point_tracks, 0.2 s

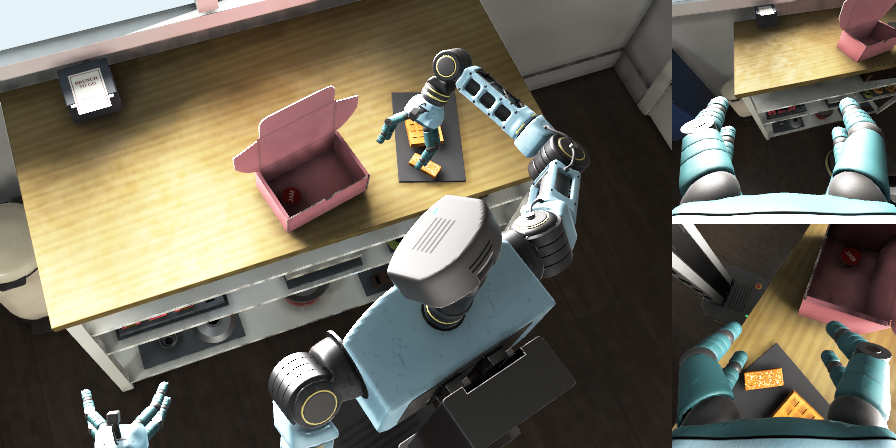R 152 -168 1719, -42 76 50, -79 -58 22, 88, tips 19 -52 131, 19 52 131, -19 52 131, -19 -52 131. L -369 310 1348, -15 -55 82, 99 -7 13, 112, tips 19 66 131, 19 -66 131, -19 -66 131, -19 66 131. Base. Camera 1600, 5 -42 -91
0: (428.5, 103.7, 1.659)
1: (422.2, 161.8, 1.707)
2: (383.6, 135.0, 1.731)
3: (0.019, -0.052, 0.131)
4: (0.019, 0.052, 0.131)
5: (-0.019, 0.052, 0.131)
6: (-0.019, -0.052, 0.131)
10: (119.6, 453.3, 1.249)
11: (163.5, 395.1, 1.356)
12: (86.9, 402.6, 1.339)
13: (0.019, 0.066, 0.131)
14: (0.019, -0.066, 0.131)
15: (-0.019, -0.066, 0.131)
16: (-0.019, 0.066, 0.131)
base: (0.000, 0.000, 0.000)

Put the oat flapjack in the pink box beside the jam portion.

0: (446.5, 104.8, 1.692)
1: (444.2, 161.4, 1.744)
2: (403.7, 138.0, 1.765)
10: (119.7, 453.5, 1.249)
11: (163.5, 395.2, 1.356)
12: (86.9, 402.8, 1.339)
